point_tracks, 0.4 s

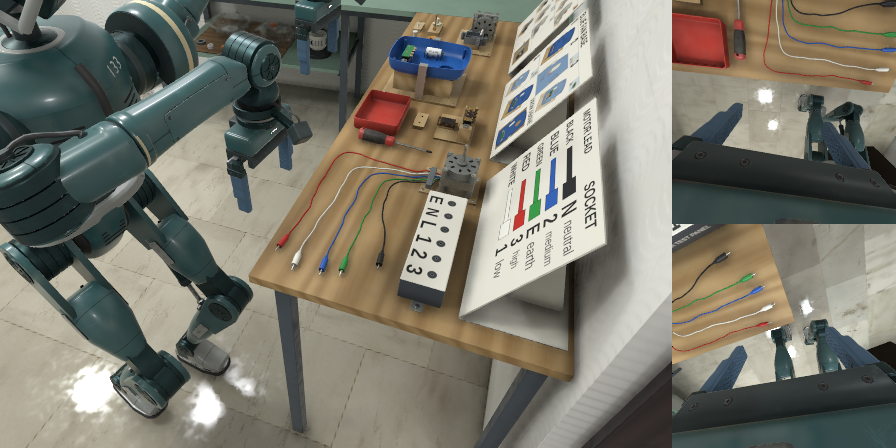R -114 -68 757, -1 71 71, -46 62 -63, 110. L -36 -357 989, -1 71 71, -46 62 -63, 110. Base. Camera 730, 1 -71 -71
0: (257.8, 117.4, 0.673)
1: (286.3, 159.9, 0.798)
2: (242.0, 205.1, 0.716)
10: (317.5, -3.8, 0.904)
11: (302.9, 68.0, 0.947)
12: (332.4, 44.0, 1.030)
base: (0.000, 0.000, 0.000)

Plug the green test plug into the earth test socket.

0: (257.5, 117.2, 0.673)
1: (286.1, 159.7, 0.799)
2: (241.9, 204.8, 0.716)
10: (317.4, -3.9, 0.904)
11: (302.8, 67.9, 0.948)
12: (332.3, 43.9, 1.030)
base: (0.040, -0.017, 0.036)
